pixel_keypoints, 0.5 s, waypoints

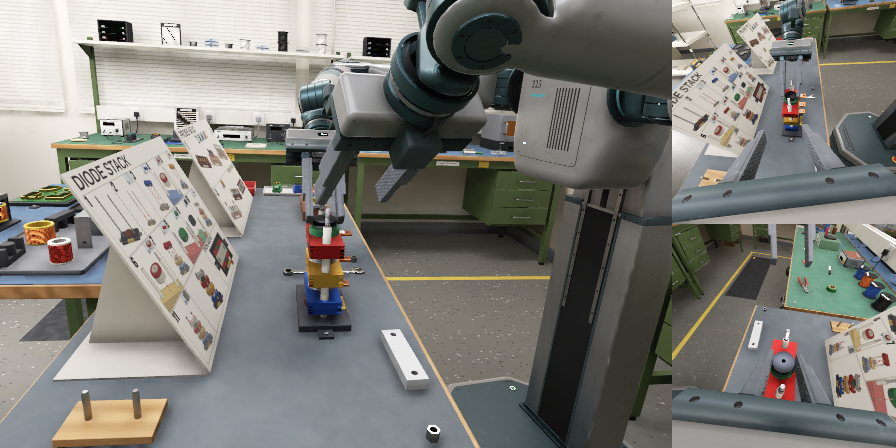R -18 -16 718, 5 86 -51, -99 -1 -12, 39. L 21 -39 505, -28 40 87, 94 -5 33, 66. Camera 365, 5 -96 -29

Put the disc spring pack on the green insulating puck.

R485401502503485501473485503 L559357500
